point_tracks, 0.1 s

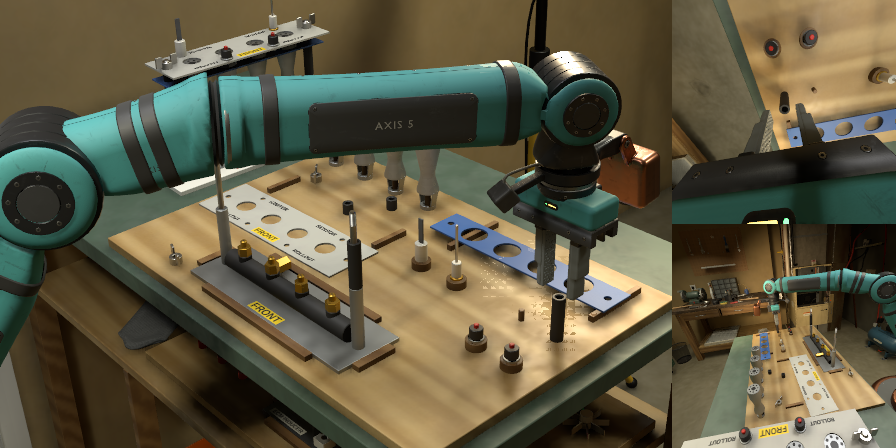R 258 65 1222, 5 87 48, -64 -34 69, 33. Camera 1608, -5 -87 -48
0: (565.2, 186.3, 1.164)
1: (577.8, 288.2, 1.204)
2: (541.5, 270.7, 1.240)

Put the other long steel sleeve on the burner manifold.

0: (564.2, 203.1, 1.176)
1: (576.5, 303.5, 1.216)
2: (540.6, 285.7, 1.252)
